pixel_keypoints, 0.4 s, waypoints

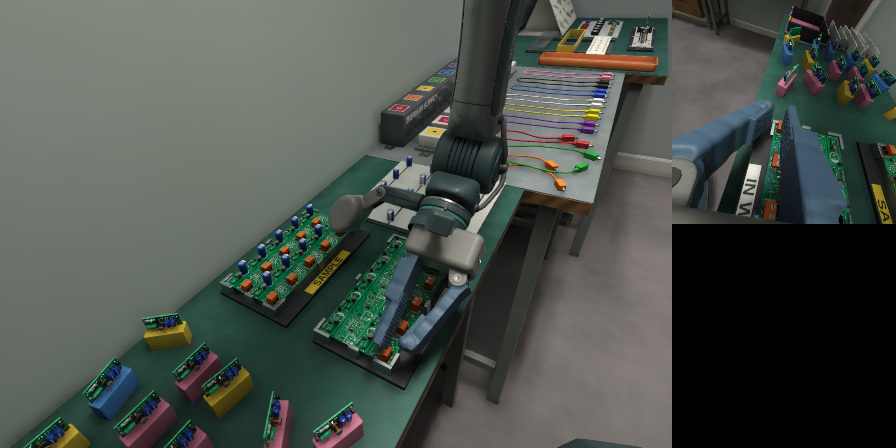R 61 133 444, -45 86 -22, -81 -28 52, 14. Base. Camera 424, -9 -80 -59

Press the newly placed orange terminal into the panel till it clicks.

R592548516565693518539674517 B500501500
